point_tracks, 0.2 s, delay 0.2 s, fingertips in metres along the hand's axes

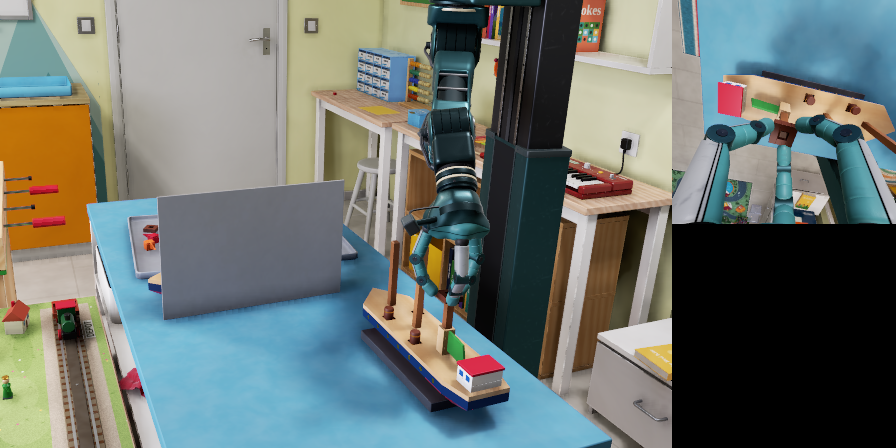R 171 100 1094, -4 95 32, -11 -32 94, 30, tips 0 -22 152, 21 12 152, -21 12 152. Base. Camera 624, 3 -94 -34
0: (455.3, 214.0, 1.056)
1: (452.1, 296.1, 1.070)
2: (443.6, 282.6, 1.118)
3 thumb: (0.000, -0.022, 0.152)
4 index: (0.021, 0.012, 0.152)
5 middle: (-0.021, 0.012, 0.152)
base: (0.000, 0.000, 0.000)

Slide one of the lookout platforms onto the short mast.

0: (452.0, 240.0, 1.069)
1: (448.3, 318.7, 1.090)
2: (442.5, 308.6, 1.124)
3 thumb: (0.000, -0.013, 0.148)
4 index: (0.006, 0.006, 0.145)
5 middle: (-0.006, 0.008, 0.146)
